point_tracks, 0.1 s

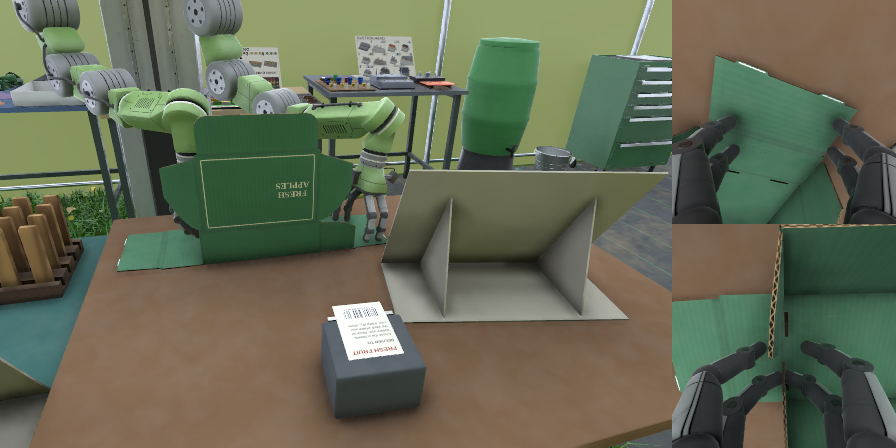R -294 10 937, -4 87 50, 97 -9 25, 37, tips 19 -26 146, 18 26 147, -18 7 143, -18 -8 143. L 49 3 1021, -21 92 33, 57 39 -72, 106, tips 18 62 147, 18 -61 146, -18 -61 147, -18 60 147. Base. Camera 486, 3 -89 -45
0: (193.9, 177.1, 0.878)
1: (186.8, 228.8, 0.930)
2: (213.8, 226.4, 0.944)
3: (0.019, -0.026, 0.146)
4: (0.018, 0.026, 0.147)
5: (-0.018, 0.007, 0.143)
6: (-0.018, -0.008, 0.143)
10: (367.7, 176.1, 0.981)
11: (372.4, 235.2, 0.976)
12: (340.4, 214.2, 1.067)
13: (0.018, 0.062, 0.147)
14: (0.018, -0.061, 0.146)
15: (-0.018, -0.061, 0.147)
16: (-0.018, 0.060, 0.147)
base: (0.000, 0.000, 0.000)

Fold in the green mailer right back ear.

0: (194.8, 178.1, 0.877)
1: (188.9, 229.6, 0.931)
2: (213.2, 227.4, 0.943)
3: (0.019, -0.020, 0.148)
4: (0.018, 0.022, 0.148)
5: (-0.018, 0.002, 0.140)
6: (-0.018, -0.002, 0.141)
10: (365.9, 183.3, 0.992)
11: (367.5, 240.5, 0.990)
12: (339.8, 221.7, 1.071)
13: (0.018, 0.063, 0.147)
14: (0.018, -0.050, 0.149)
15: (-0.018, -0.061, 0.146)
16: (-0.018, 0.061, 0.146)
